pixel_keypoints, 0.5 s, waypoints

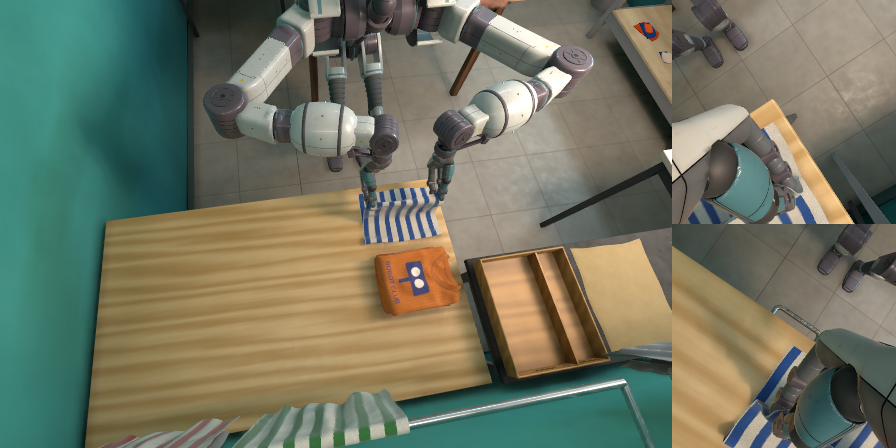R 118 -77 1018, 10 93 36, -13 -35 93, 0, tips 20 49 153, 31 64 155, 6 69 153. L 357 -102 1035, 11 93 36, 12 35 -93, 0, tips 20 -51 153, 30 -66 155, 6 -64 154. Base. Camera 1814, 3 -33 -94

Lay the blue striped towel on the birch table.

R529407538532460538530457537t502517494i499486494m500500500 L598398539599450538596448537t503484494i499512496m500505498 B499500500
